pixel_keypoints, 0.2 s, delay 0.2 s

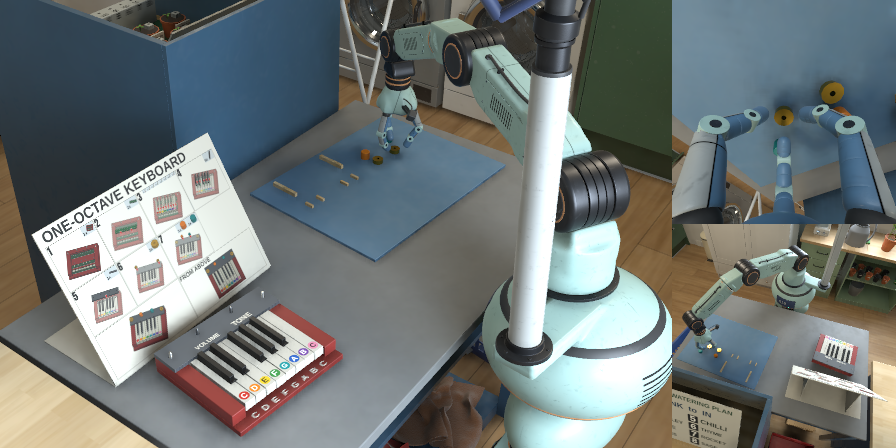R 143 -202 2154, -1 81 58, -98 -12 16, 40, tips 0 -28 147, 24 14 147, -24 14 147. Base. Camera 1140, 1 -81 -59

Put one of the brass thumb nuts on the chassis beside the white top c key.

R560312502568380502546376502i500500500m500500500 B500500500
